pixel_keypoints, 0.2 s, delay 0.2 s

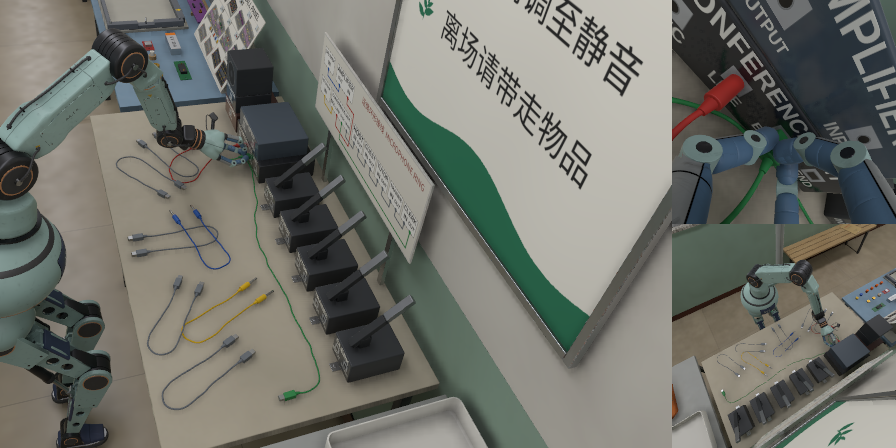R -283 -219 2086, 78 19 59, 53 29 -80, 3, tips 0 -13 145, -1 0 137, -11 9 145. Base. Camera 1358, 13 -72 -69

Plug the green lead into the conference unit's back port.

R378378502410391504414394500t500523486i488493490m527480477 B500500500
